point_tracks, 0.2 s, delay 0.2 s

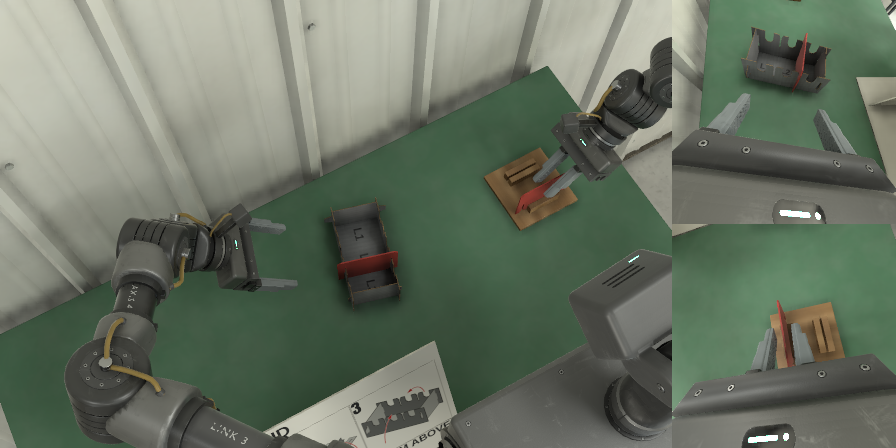R 358 -69 1477, -53 60 60, -48 -79 37, 22. L -87 53 1422, 76 10 64, 21 89 -39, 90. Camera 1423, -5 -40 -92
0: (595.8, 135.6, 1.405)
1: (553.0, 192.1, 1.469)
2: (538.8, 172.8, 1.485)
10: (219.4, 249.4, 1.345)
11: (287.8, 286.5, 1.400)
12: (275.2, 225.4, 1.444)

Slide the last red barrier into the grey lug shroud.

0: (592.1, 139.8, 1.413)
1: (549.5, 195.7, 1.477)
2: (535.5, 176.4, 1.493)
10: (219.2, 249.4, 1.345)
11: (287.7, 286.5, 1.400)
12: (275.0, 225.5, 1.444)
